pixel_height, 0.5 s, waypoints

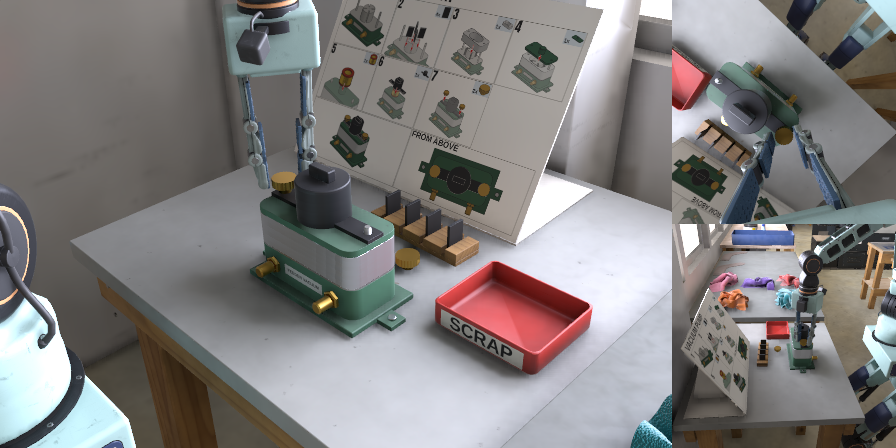R -79 376 763, 0 100 1, -99 0 -15, 35. Camera 513, -2 51 86, 100 5 0

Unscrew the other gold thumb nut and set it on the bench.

R282165137500549500487
